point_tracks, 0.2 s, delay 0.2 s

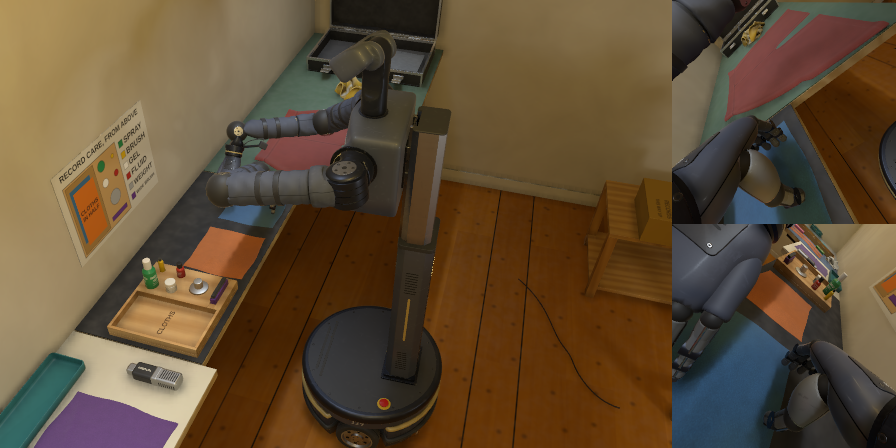R -354 -101 2134, -1 77 64, -27 62 -74, 71, tips 15 4 124, 21 90 125, 4 90 125, -12 91 122, -28 92 108. L -202 -74 2107, -1 76 65, -27 62 -73, 72, tips 15 -3 125, 21 -90 126, 4 -90 125, -12 -91 122, -28 -93 108. Base. Camera 1343, 1 -76 -65
0: (230.4, 165.9, 2.057)
1: (239.0, 186.8, 2.168)
2: (228.7, 201.9, 2.100)
3: (0.015, 0.004, 0.124)
4: (0.021, 0.090, 0.125)
5: (0.004, 0.090, 0.125)
6: (-0.012, 0.091, 0.122)
7: (-0.028, 0.092, 0.108)
10: (274.8, 173.3, 2.029)
11: (271.9, 209.5, 2.074)
12: (281.0, 193.7, 2.141)
13: (0.015, -0.003, 0.125)
14: (0.021, -0.090, 0.126)
15: (0.004, -0.090, 0.125)
16: (-0.012, -0.091, 0.122)
17: (-0.028, -0.093, 0.108)
base: (0.000, 0.000, 0.000)

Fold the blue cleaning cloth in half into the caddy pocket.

0: (231.1, 170.8, 2.070)
1: (239.7, 191.3, 2.181)
2: (229.4, 206.5, 2.113)
3: (0.015, 0.003, 0.124)
4: (0.021, 0.091, 0.125)
10: (275.1, 178.4, 2.043)
11: (272.2, 214.3, 2.088)
12: (281.3, 198.3, 2.155)
13: (0.015, -0.003, 0.124)
14: (0.021, -0.090, 0.125)
15: (0.004, -0.091, 0.125)
